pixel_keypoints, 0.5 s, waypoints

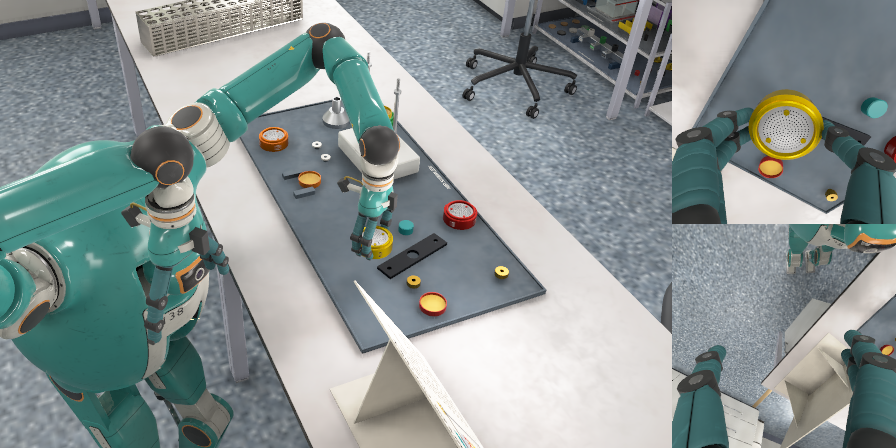R -205 100 1018, -1 76 65, 44 -58 68, 126, tips 0 -75 146, 12 74 147, -12 74 147. L 78 33 1509, -1 76 65, 52 -55 65, 68, tips 0 46 145, 12 -39 147, -12 -39 147. Base. Camera 1108, 1 -76 -65

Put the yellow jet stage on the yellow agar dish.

R340508500319660500380557500 L532346571537402564522428572t500485498i500514498m500514498
